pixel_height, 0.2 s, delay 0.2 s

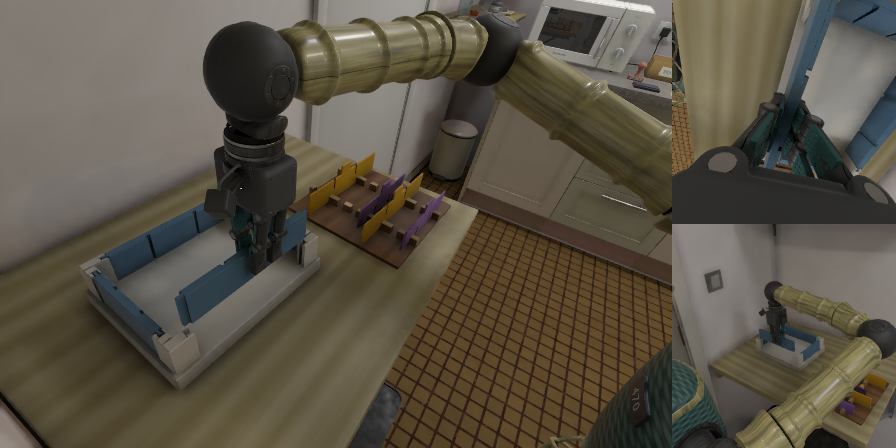R -69 346 354, 0 100 0, -81 0 59, 12. Camera 471, 6 63 77, 100 -10 0

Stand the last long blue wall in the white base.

R259254116499500499495
